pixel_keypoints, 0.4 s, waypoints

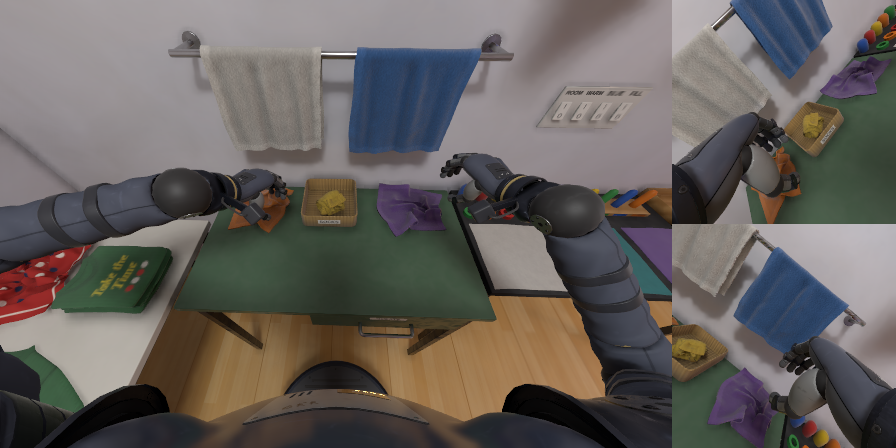R 261 -87 512, -11 16 98, -16 -98 14, 41, tips 15 21 124, 21 76 125, 4 77 125, -12 79 122, -28 81 109. L -149 -45 538, 9 42 90, -42 84 -35, 48, tips 15 -15 124, 21 -78 125, 4 -79 125, -13 -78 122, -28 -80 110. Base. Head 0 52. Camera 1456, 0 -62 -79

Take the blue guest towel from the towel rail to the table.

R676371414624416452624367417t500495500i500501499m500502500r500500500l500500500 L439380377460436444467387401t500500500i500500500m500500500r500500500l500500500 B500500500 E501500
